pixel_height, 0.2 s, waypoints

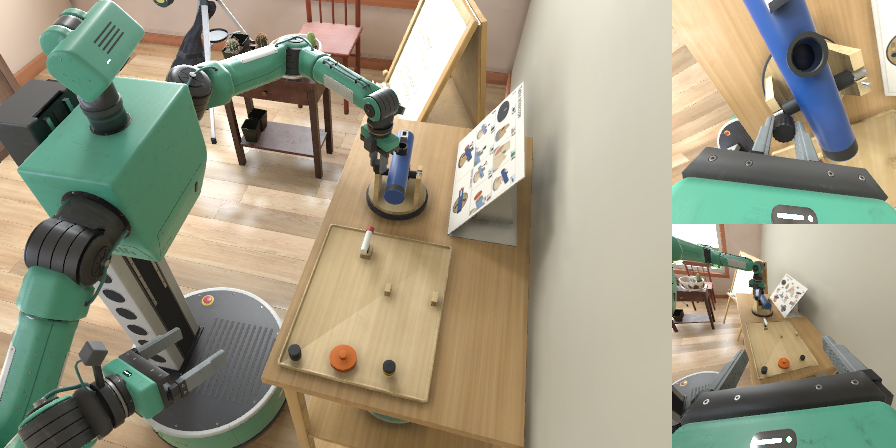R -246 694 356, 63 30 72, 77 -36 -53, 110. L 88 958 1060, -1 100 -1, 63 0 -78, 29. Base. Camera 1100, -3 75 66, 100 4 0

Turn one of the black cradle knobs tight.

R194346407 L377164142500552499495 B500499500
